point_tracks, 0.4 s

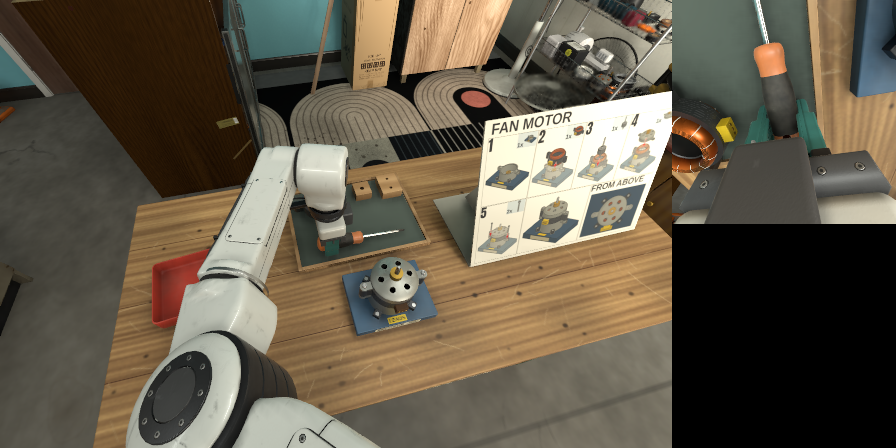R -14 41 639, 2 56 83, 23 80 -55, 31. Base. Head -12 56. Camera 577, 0 -56 -83
0: (326.4, 209.0, 0.540)
1: (326.2, 232.4, 0.653)
2: (331.3, 251.9, 0.626)
base: (0.000, 0.000, 0.000)
head: (-0.204, 0.973)

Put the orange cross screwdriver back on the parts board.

0: (326.6, 209.2, 0.540)
1: (325.8, 229.7, 0.658)
2: (332.3, 255.0, 0.622)
head: (-0.203, 0.973)
